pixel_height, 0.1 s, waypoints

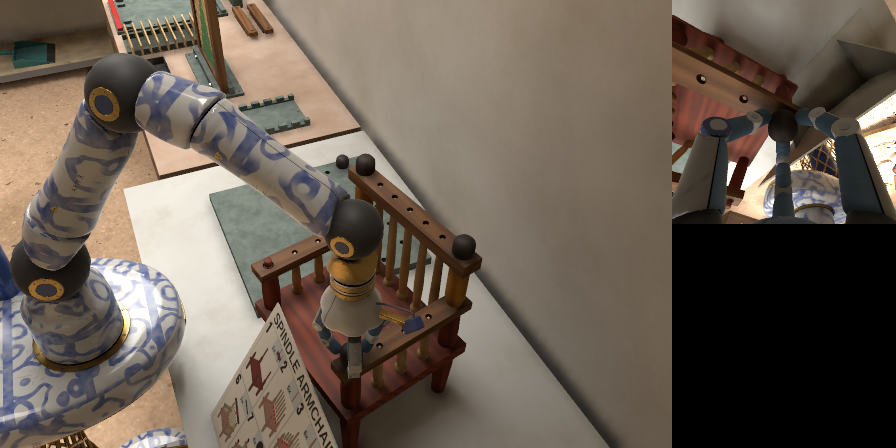R 17 779 554, 0 100 -1, -83 -1 -56, 34, tips 0 -26 147, 21 12 147, -23 12 147. Base. Camera 1064, 0 68 73, 100 1 0

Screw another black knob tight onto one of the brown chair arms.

R350352285500422500511t500495500i506503500m497503500 B500500500
